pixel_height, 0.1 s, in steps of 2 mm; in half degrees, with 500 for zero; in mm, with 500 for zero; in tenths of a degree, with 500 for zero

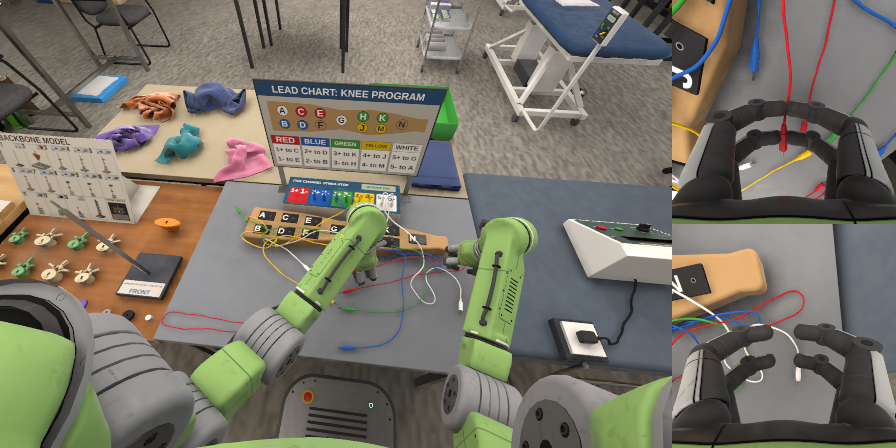R 362 696 348, 8 97 25, 96 0 -29, 19, tips 18 -18 131, 18 18 131, -18 18 130, -18 -18 131. L 69 732 346, 1 100 1, 32 1 -95, 0, tips 18 8 130, 18 -4 130, -18 -10 129, -18 10 129. Base. Camera 1540, 0 82 58, 100 0 0

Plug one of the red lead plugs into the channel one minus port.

R461263422500500500499t500500500i500500500m500500500r500500499 L352254423507496490500t500482485i500526476m500526480r500475480 B500500500
